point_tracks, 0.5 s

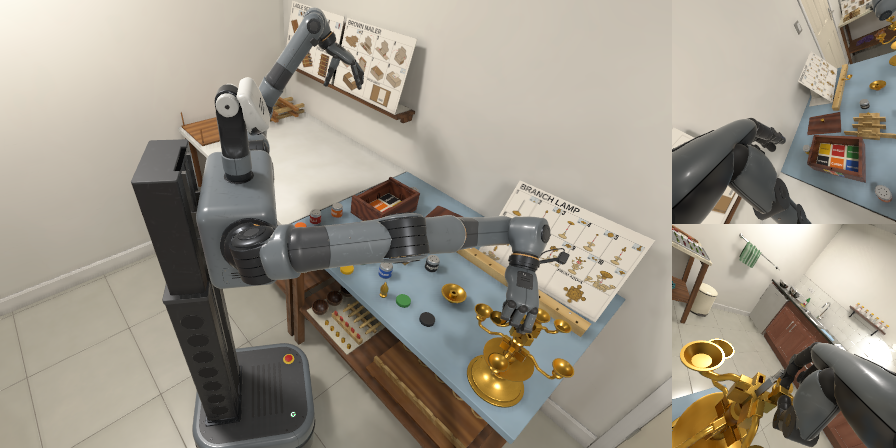R 413 237 881, -13 87 48, -27 43 -86, 0, tips 18 35 107, 25 54 109, 6 45 64, -14 43 56. L 25 -499 1352, -4 77 63, -100 -5 0, 96, tips 17 13 122, 29 -106 123, 6 -107 125, -18 -107 121. Base. Camera 966, 5 -77 -63
0: (532.5, 284.1, 0.824)
1: (512.2, 322.2, 0.890)
2: (513.3, 327.9, 0.872)
3: (0.018, 0.035, 0.107)
4: (0.025, 0.054, 0.109)
5: (0.006, 0.045, 0.064)
6: (-0.014, 0.043, 0.056)
10: (344.0, 46.9, 1.276)
11: (325.7, 81.9, 1.352)
12: (358.2, 83.7, 1.352)
13: (0.017, 0.013, 0.122)
14: (0.029, -0.106, 0.123)
15: (0.006, -0.107, 0.125)
16: (-0.018, -0.107, 0.121)
base: (0.000, 0.000, 0.000)

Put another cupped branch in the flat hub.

0: (530.3, 287.9, 0.832)
1: (510.4, 325.4, 0.898)
2: (511.5, 331.2, 0.880)
3: (0.025, 0.054, 0.097)
4: (0.024, 0.037, 0.096)
5: (0.006, 0.045, 0.063)
10: (344.0, 46.9, 1.276)
11: (325.6, 81.9, 1.352)
12: (358.2, 83.8, 1.352)
